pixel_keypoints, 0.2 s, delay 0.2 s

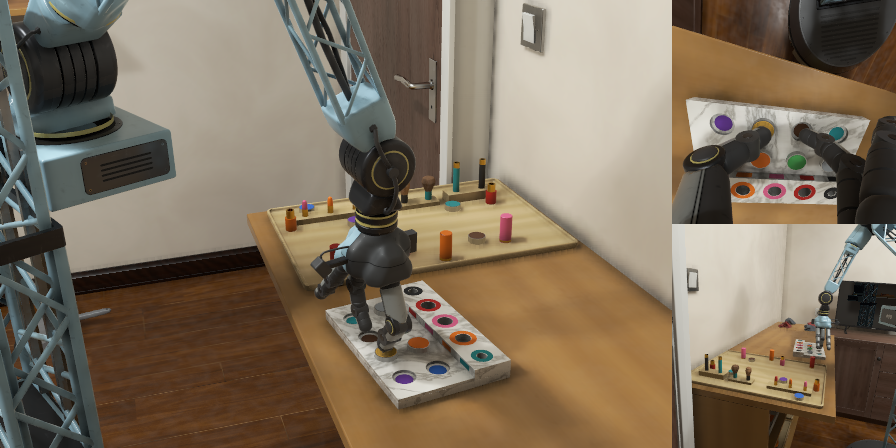R 59 158 1216, 2 89 46, -46 -40 79, 37, tips 0 -29 172, 30 121 160, 0 31 178, -30 124 157. Camera 690, -4 -91 -41

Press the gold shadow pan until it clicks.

R539564505548681505526647509t500492505i500504497m500499500r500500500
